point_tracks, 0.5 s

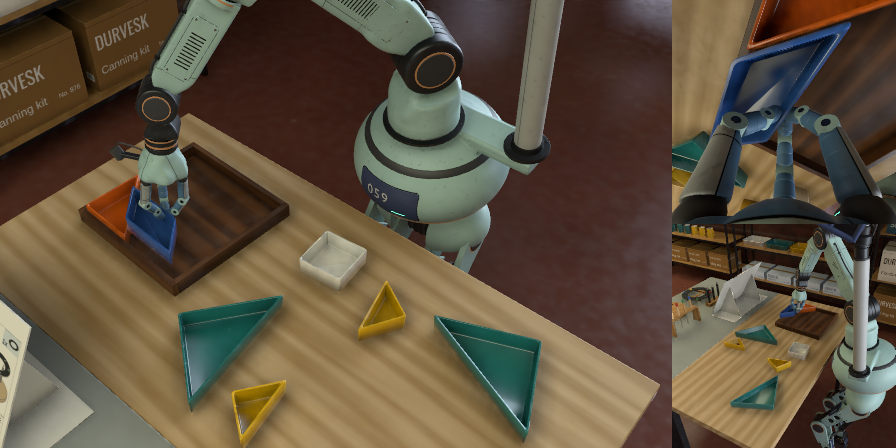R -333 -25 1528, -9 78 62, 68 -41 61, 0, tips 0 -11 146, 5 4 146, -5 4 146. Base. Camera 1130, 1 -72 -70
0: (161.4, 159.2, 1.453)
1: (160.0, 212.1, 1.522)
2: (168.3, 208.0, 1.534)
3: (0.000, -0.011, 0.146)
4: (0.005, 0.004, 0.146)
5: (-0.005, 0.004, 0.146)
base: (0.000, 0.000, 0.000)

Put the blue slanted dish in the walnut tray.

0: (160.7, 166.3, 1.464)
1: (154.6, 221.9, 1.524)
2: (174.2, 212.0, 1.552)
3: (0.000, 0.014, 0.131)
4: (-0.021, -0.012, 0.121)
5: (0.023, -0.013, 0.121)
